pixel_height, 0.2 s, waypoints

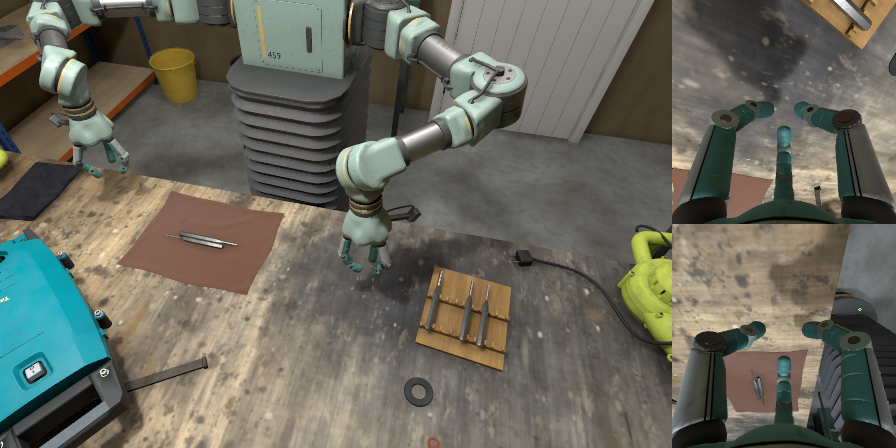R -548 675 795, 0 100 0, 71 0 71, 48, tips 0 -32 147, 28 16 146, -28 16 146. L 72 696 516, 9 99 -12, 61 -15 -78, 28, tips 0 22 147, 19 -11 147, -19 -11 147. Base. Camera 787, 1 74 67, 100 -1 0

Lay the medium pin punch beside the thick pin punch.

R109165112500500500501t500499500i500500500m500500500 L401275090504480503501t500500500i500500500m500500500 B500500500
